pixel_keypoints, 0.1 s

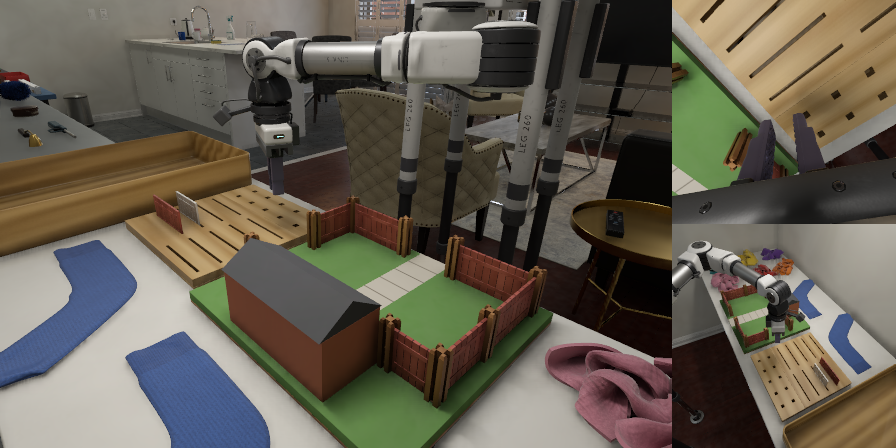R -112 -72 804, 0 90 44, -31 -41 85, 20. Base. Camera 406, 0 -90 -43

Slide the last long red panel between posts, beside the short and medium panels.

R419345509423446508423435509
